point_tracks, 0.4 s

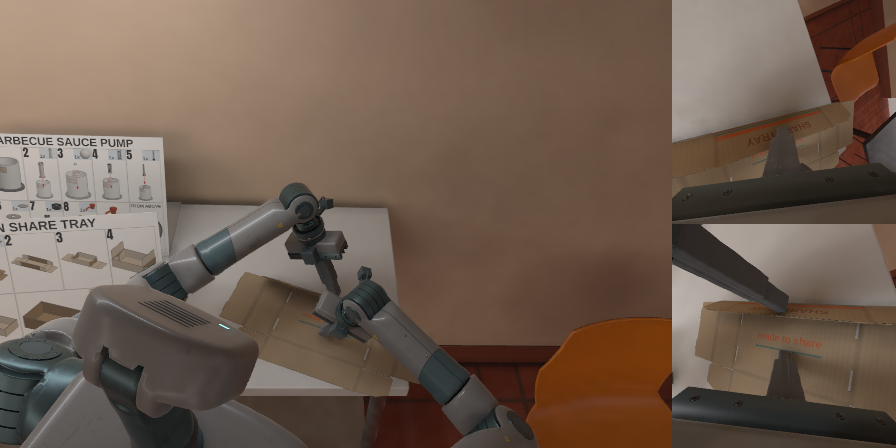R -25 245 1332, -32 37 87, 86 50 10, 0. L -4 157 1362, 29 78 55, 90 -2 -44, 0. Camera 1165, 5 -67 -74
0: (341.3, 318.1, 1.227)
1: (320.3, 327.7, 1.331)
2: (327.8, 331.9, 1.333)
10: (317.9, 251.4, 1.295)
11: (337.3, 290.0, 1.357)
12: (329.7, 289.7, 1.366)

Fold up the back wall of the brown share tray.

0: (341.0, 319.9, 1.233)
1: (320.3, 329.5, 1.337)
2: (327.8, 333.7, 1.339)
10: (314.3, 264.7, 1.316)
11: (333.2, 305.0, 1.369)
12: (325.6, 305.0, 1.378)
